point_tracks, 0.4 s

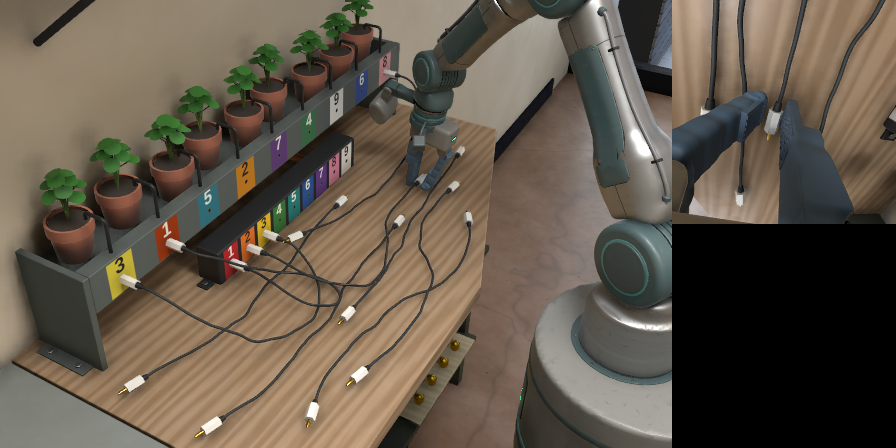R 158 -91 1623, -12 76 64, -82 -43 37, 20. Base. Camera 886, 1 -81 -58
0: (425.0, 127.7, 1.547)
1: (422.3, 181.9, 1.616)
2: (405.2, 173.6, 1.630)
base: (0.000, 0.000, 0.000)

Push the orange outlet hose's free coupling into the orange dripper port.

0: (425.1, 128.4, 1.548)
1: (418.1, 180.4, 1.620)
2: (409.6, 176.3, 1.628)
